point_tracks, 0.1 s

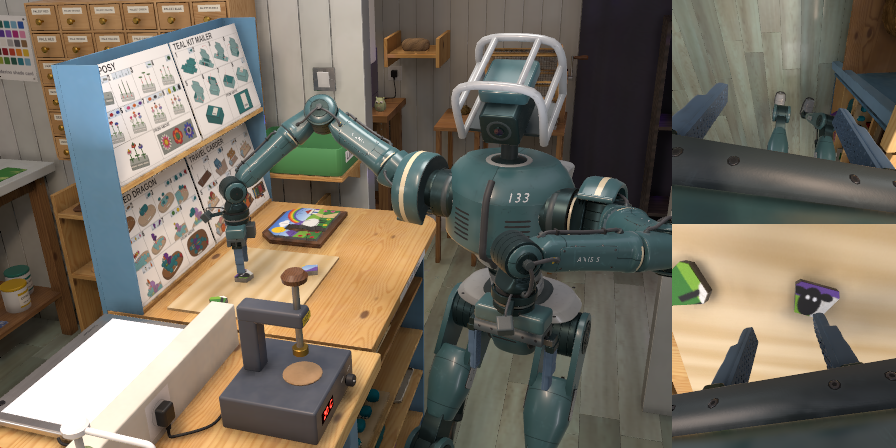R -250 104 1861, 6 92 40, 0 -40 92, 59. L 283 237 1132, 5 92 39, -82 -18 54, 110. Base. Camera 886, -5 -92 -39
0: (236.1, 220.7, 1.814)
1: (239.5, 268.7, 1.825)
2: (243.3, 255.4, 1.897)
10: (512.5, 304.5, 1.085)
11: (472.0, 357.5, 1.167)
12: (548.5, 381.2, 1.097)
base: (0.000, 0.000, 0.000)

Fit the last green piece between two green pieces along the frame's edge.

0: (222.5, 230.9, 1.767)
1: (226.6, 280.0, 1.777)
2: (229.1, 266.3, 1.850)
10: (512.5, 304.5, 1.085)
11: (472.0, 357.4, 1.167)
12: (548.5, 381.2, 1.097)
